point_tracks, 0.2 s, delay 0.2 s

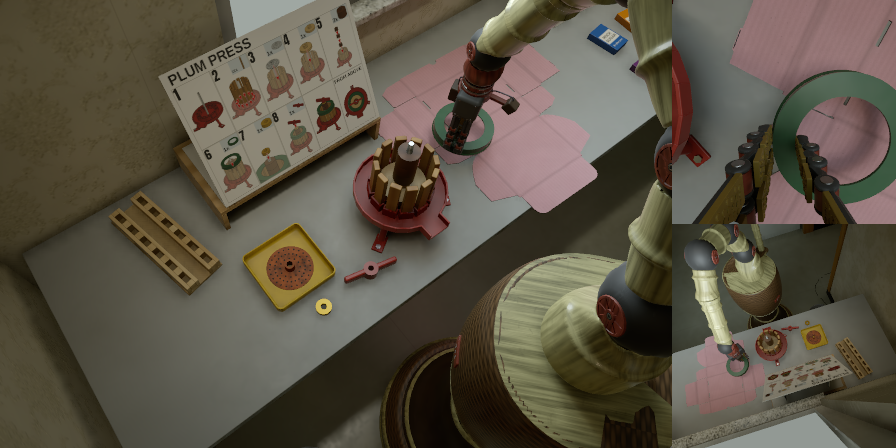R 281 -197 1215, -2 47 88, 46 -78 43, 23. Base. Camera 1831, 2 -47 -88
0: (468.4, 104.0, 1.109)
1: (452.2, 145.1, 1.206)
2: (458.9, 131.9, 1.224)
base: (0.000, 0.000, 0.000)

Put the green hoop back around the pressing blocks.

0: (471.4, 94.6, 1.084)
1: (455.4, 136.1, 1.182)
2: (460.9, 125.4, 1.197)
